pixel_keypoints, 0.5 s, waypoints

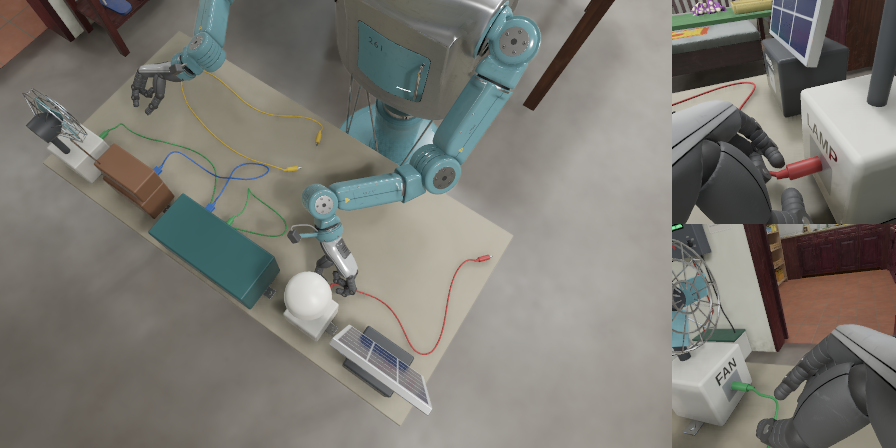R -484 -296 1136, -46 81 35, -82 -54 18, 12, tips 15 28 124, 15 67 126, 7 44 74. L -13 153 1069, -31 74 60, -85 -50 17, 13, tips 17 -27 106, 17 -67 108, 6 -43 75. Base. Camera 1841, 1 -34 -94

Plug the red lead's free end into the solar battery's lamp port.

R323255500313328499302317500t499500500i500500500m500500500 L528523466503568477517582475t500500500i500500500m500499500
